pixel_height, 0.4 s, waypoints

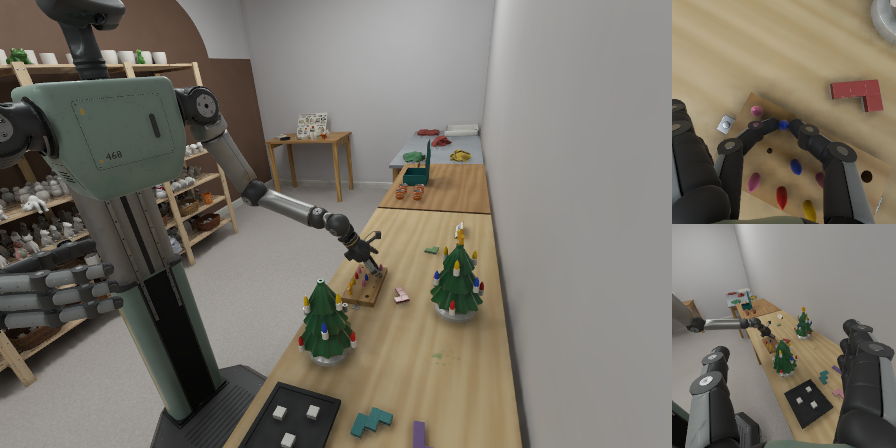R -339 195 351, 72 11 69, 69 3 -73, 126, tips 0 -75 145, 23 74 147, 0 74 147, -23 74 147. L 93 649 960, 53 85 2, 5 -2 -100, 11, tips 0 15 145, 23 -103 129, 0 -13 147, -23 -99 132. Base. Camera 688, -4 42 91, 100 9 0

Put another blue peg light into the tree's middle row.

R090265492500500500500 L376268048500500500489t500492497i500505504m500512495r500501501 B500500500
